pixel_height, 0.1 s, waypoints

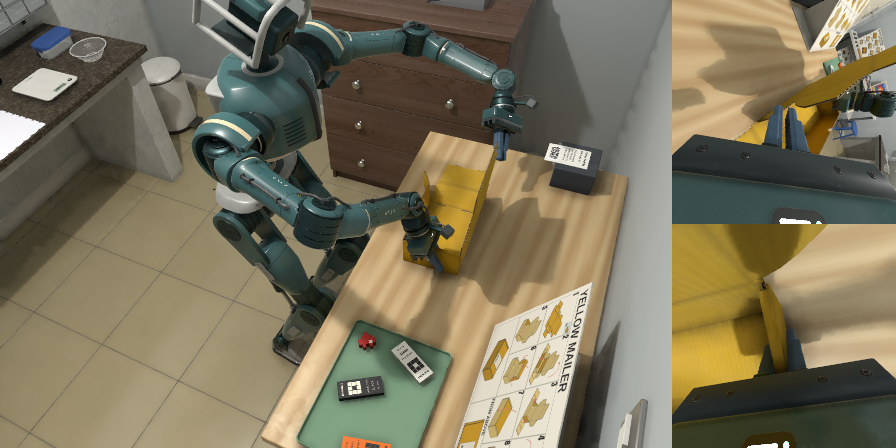R 171 1129 834, 40 90 -18, -41 0 -91, 9. L 361 1018 1103, -14 54 -83, -78 -57 -24, 6. Base. Camera 1153, -6 75 66, 100 8 0

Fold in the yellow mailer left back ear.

R438265016499501498491 L499158126502493507503 B500500500
